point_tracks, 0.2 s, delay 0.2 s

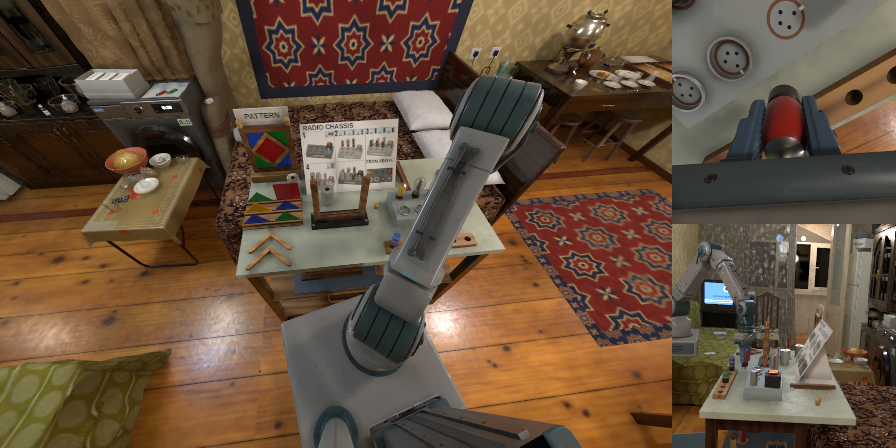R 389 -64 835, 0 59 81, 93 30 -22, 30. Base. Camera 767, 0 -59 -81
0: (453.0, 182.1, 0.738)
1: (432.5, 203.9, 0.840)
2: (446.2, 207.7, 0.829)
base: (0.000, 0.000, 0.000)

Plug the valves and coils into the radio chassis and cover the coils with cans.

0: (456.0, 174.0, 0.751)
1: (439.9, 198.8, 0.846)
2: (444.7, 197.8, 0.849)
